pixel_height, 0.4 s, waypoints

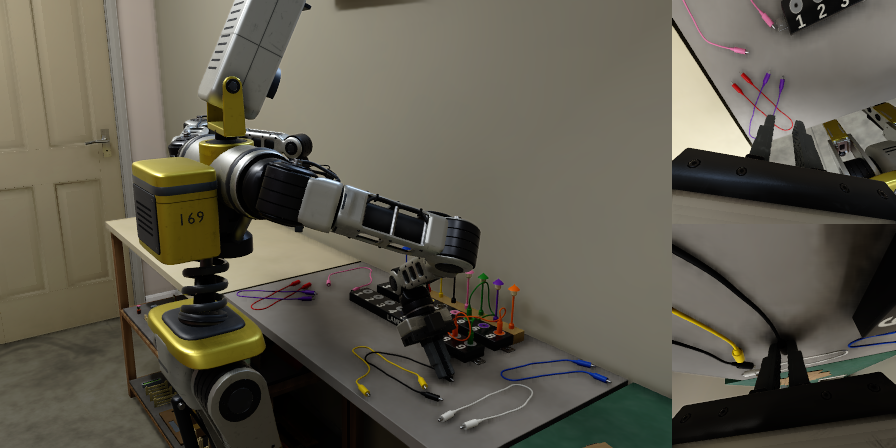R 220 627 1125, 33 75 -57, 86 0 51, 11. L -99 428 1531, 0 100 -1, -2 -1 -100, 25. Base. Camera 643, 0 27 96, 100 1 0

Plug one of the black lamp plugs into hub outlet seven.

R444356044506506504489 L298225215
